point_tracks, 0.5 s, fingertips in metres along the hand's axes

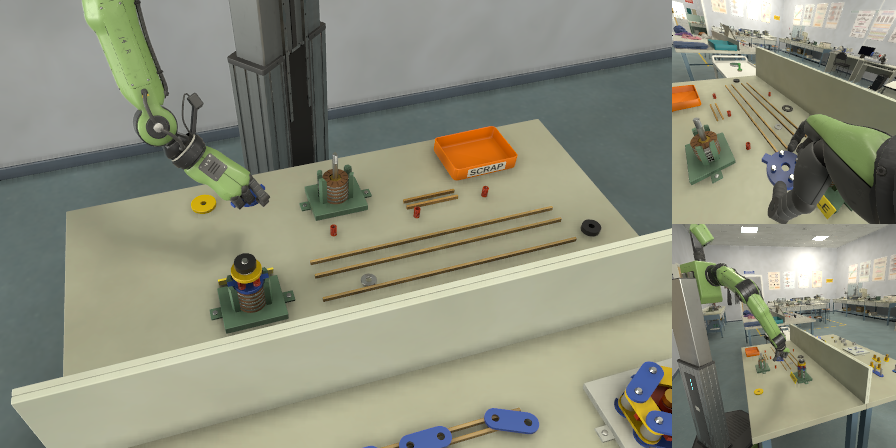R -164 -55 1166, 25 39 89, 79 45 -42, 31, tips 16 16 108, 16 79 108, 6 45 63, -10 42 57. Base. Camera 1749, -1 -69 -72
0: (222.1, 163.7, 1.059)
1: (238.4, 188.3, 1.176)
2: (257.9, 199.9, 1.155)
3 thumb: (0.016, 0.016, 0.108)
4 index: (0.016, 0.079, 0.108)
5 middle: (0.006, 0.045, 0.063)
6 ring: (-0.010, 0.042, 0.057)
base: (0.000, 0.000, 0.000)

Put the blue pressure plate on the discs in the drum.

0: (275.7, 133.4, 1.114)
1: (291.4, 160.3, 1.228)
2: (303.8, 169.1, 1.212)
3 thumb: (0.017, 0.020, 0.106)
4 index: (0.016, 0.073, 0.106)
6 ring: (-0.010, 0.043, 0.056)
